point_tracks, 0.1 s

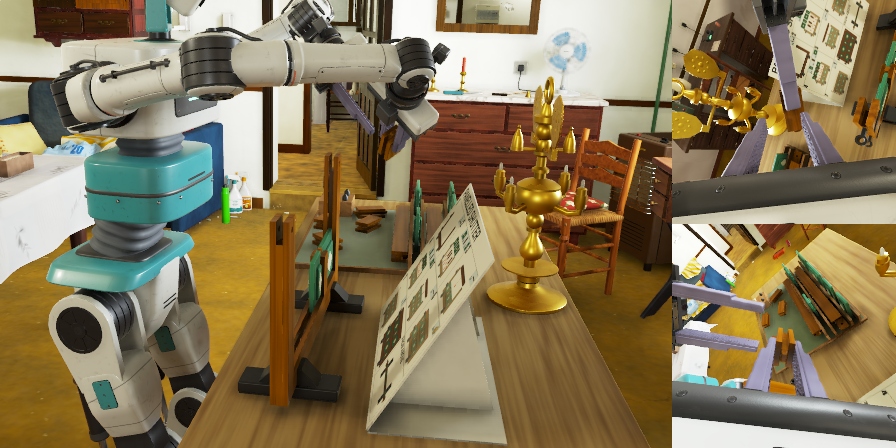R 106 -159 1321, -4 33 94, 62 75 -23, 25. L 89 -202 1359, 57 80 -20, -82 55 -16, 52. Base. Camera 546, 3 -96 -29
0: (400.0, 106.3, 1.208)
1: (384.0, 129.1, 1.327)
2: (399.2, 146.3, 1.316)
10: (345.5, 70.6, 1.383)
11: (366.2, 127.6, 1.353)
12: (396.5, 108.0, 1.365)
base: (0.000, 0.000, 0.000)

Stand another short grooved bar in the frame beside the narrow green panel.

0: (392.6, 106.7, 1.190)
1: (378.3, 141.1, 1.300)
2: (386.2, 148.3, 1.295)
10: (352.6, 73.3, 1.412)
11: (372.9, 130.1, 1.395)
12: (396.7, 116.0, 1.401)
